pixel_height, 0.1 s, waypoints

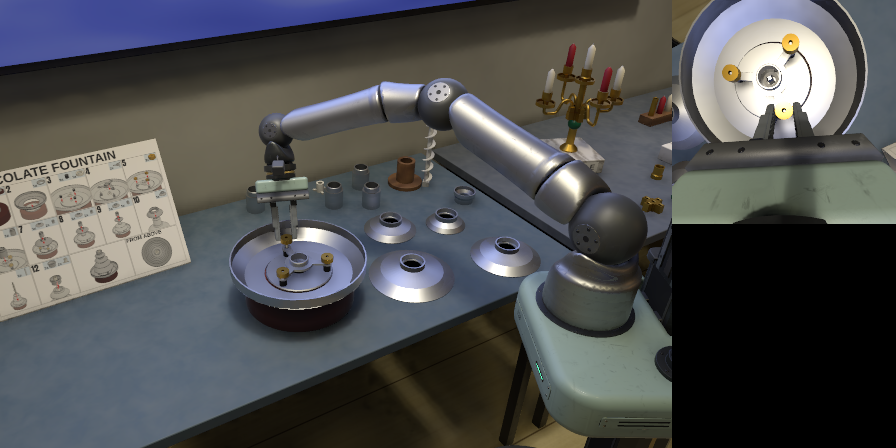R -102 742 1104, 9 88 -47, -99 2 -16, 25. Base. Camera 874, 0 54 84, 100 -1 0

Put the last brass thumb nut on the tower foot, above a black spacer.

R285236125500500500488 B500500500
